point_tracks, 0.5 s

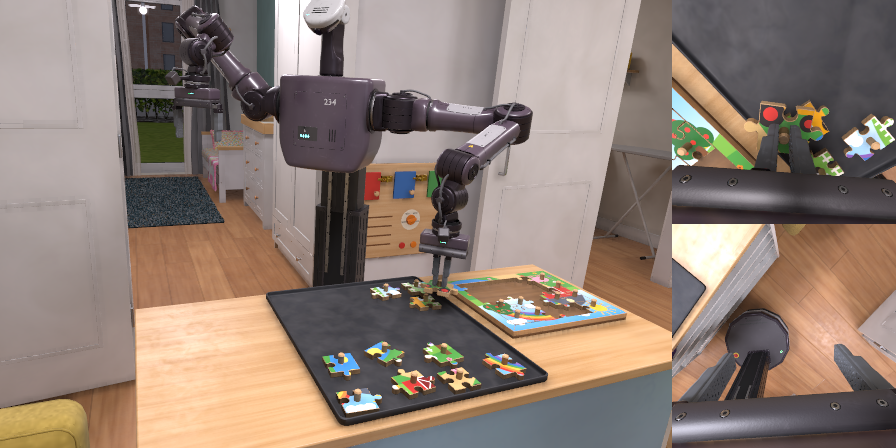R -366 -237 1323, -5 96 28, -93 -14 33, 110. L 253 139 1214, -5 96 29, -93 -15 34, 11. Base. Camera 547, 5 -96 -28
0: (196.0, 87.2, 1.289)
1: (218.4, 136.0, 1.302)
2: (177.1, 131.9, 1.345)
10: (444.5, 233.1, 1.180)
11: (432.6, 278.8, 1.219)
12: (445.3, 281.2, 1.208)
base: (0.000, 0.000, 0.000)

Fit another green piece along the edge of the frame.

0: (196.0, 87.2, 1.289)
1: (218.4, 136.0, 1.302)
2: (177.2, 131.9, 1.345)
10: (492.6, 228.5, 1.237)
11: (482.1, 273.2, 1.271)
12: (489.8, 273.6, 1.271)
